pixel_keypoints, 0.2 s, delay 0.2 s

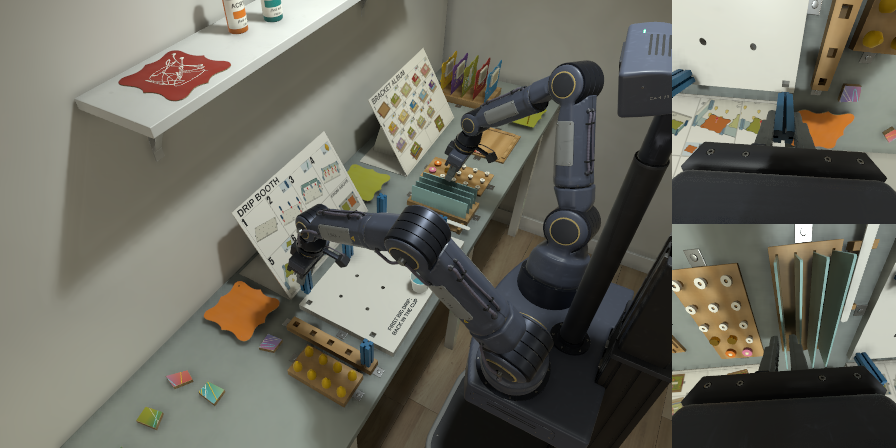R 362 -154 1596, -15 60 78, -55 61 -58, 14. L -81 134 1297, -15 61 78, -55 60 -58, 23. Base. Camera 1097, -6 -72 -69

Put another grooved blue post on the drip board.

R626385500 L473539504466582509470575499 B500500500
